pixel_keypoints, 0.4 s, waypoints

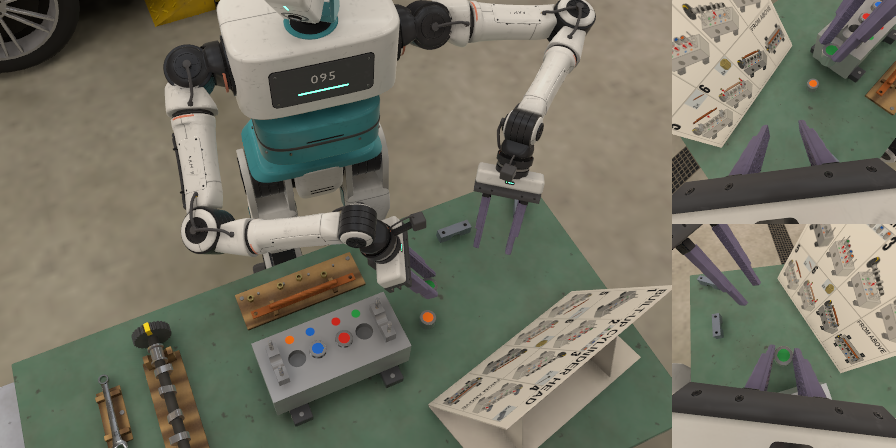R 183 117 1318, 56 44 70, 1 84 -54, 34. L 328 41 1393, -11 87 47, -97 -21 16, 54. Base. Camera 1342, -2 -54 -84

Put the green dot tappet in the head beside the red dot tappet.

R524564440556590441558605454 L668451500637523500673534500 B500500500
